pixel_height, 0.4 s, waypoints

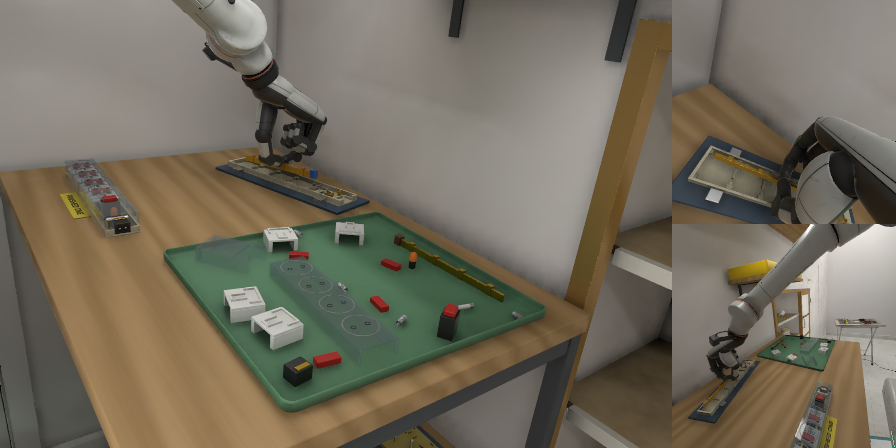R -79 332 1073, -5 100 2, 78 2 63, 0, tips 24 56 155, 27 75 157, 10 64 89, -15 61 80, -31 59 72. Camera 365, 3 38 92, 100 -8 0

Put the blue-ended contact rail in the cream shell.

R283168028502494501500t501508497i501492495m500499501r500500499l501500500
